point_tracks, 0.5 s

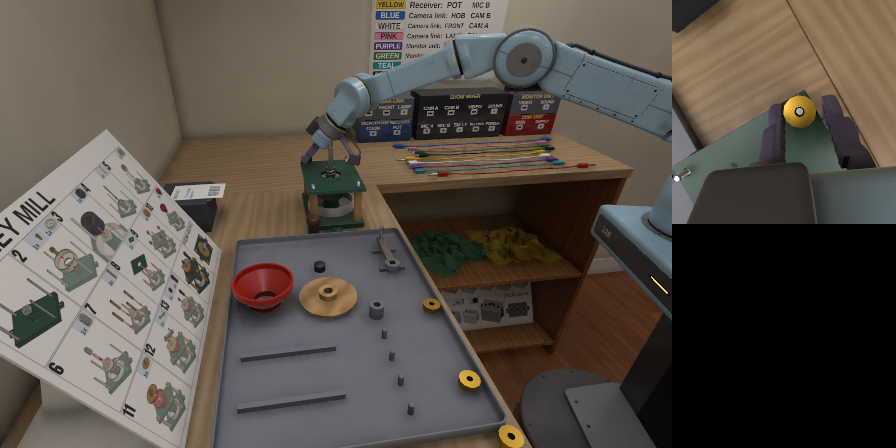R -72 -162 933, -61 62 49, 19 -50 85, 33. Camera 451, 0 -86 -50
0: (335.7, 120.1, 0.874)
1: (302.7, 160.7, 0.911)
2: (308.2, 153.1, 0.956)

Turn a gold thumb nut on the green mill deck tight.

0: (337.7, 118.0, 0.888)
1: (307.0, 161.2, 0.908)
2: (307.1, 153.1, 0.956)
